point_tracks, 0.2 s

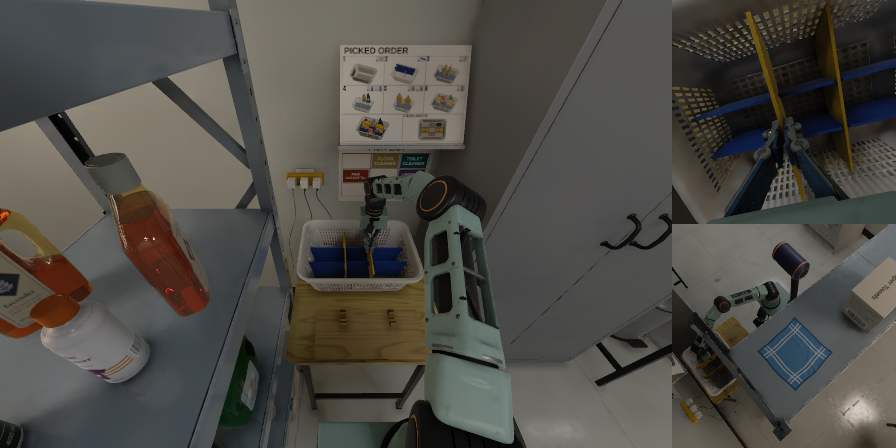R 134 94 956, 1 77 64, -100 1 1, 4. Base. Head 0 40. Camera 1536, 0 -76 -65
0: (371.4, 223.4, 0.880)
1: (371.7, 246.5, 0.956)
2: (365.7, 246.6, 0.956)
base: (0.000, 0.000, 0.000)
head: (0.000, 0.702)

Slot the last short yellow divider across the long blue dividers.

0: (371.1, 227.8, 0.893)
1: (370.9, 250.2, 0.970)
2: (366.0, 250.2, 0.970)
